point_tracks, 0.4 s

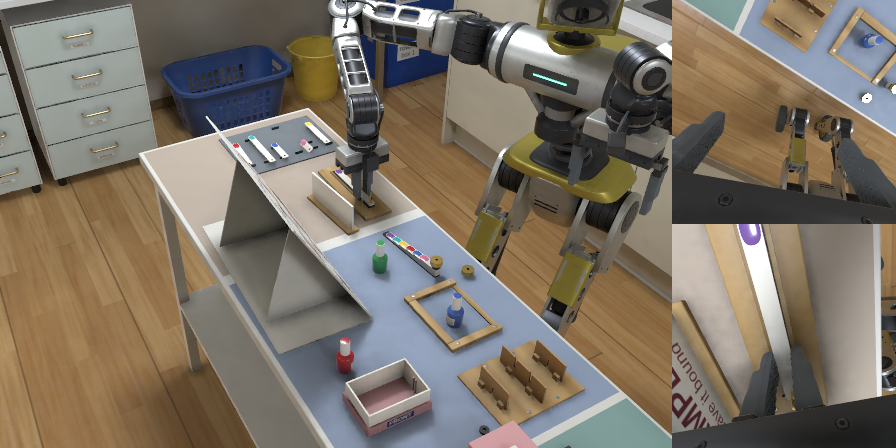R 59 -76 1630, 1 79 61, 87 -31 38, 15. L 432 -52 1133, 1 80 61, -73 -41 54, 110. Base. Camera 950, -1 -80 -61
0: (361.6, 144.2, 1.557)
1: (354.3, 191.8, 1.623)
2: (367.4, 187.4, 1.636)
10: (626.3, 123.2, 1.061)
11: (570.6, 174.8, 1.169)
12: (648.1, 206.2, 1.098)
base: (0.000, 0.000, 0.000)

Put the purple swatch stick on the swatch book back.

0: (361.6, 145.8, 1.559)
1: (357.1, 192.3, 1.628)
2: (364.6, 189.8, 1.636)
